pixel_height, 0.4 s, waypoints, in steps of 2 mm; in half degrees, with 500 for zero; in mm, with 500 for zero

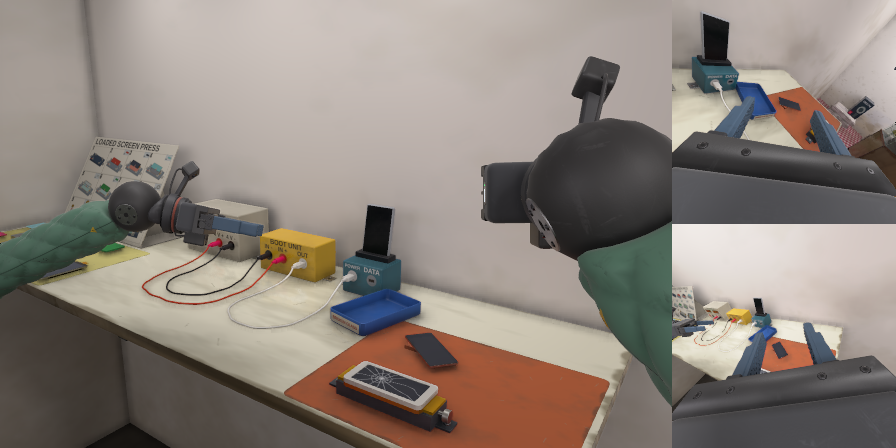R 190 104 523, 13 19 97, 99 -5 -13, 53. L -144 250 911, 98 19 -2, 4 -26 -96, 79. Camera 1297, 0 25 97, 100 0 0

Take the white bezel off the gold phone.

R502265552466455488500 L304275500524537535500
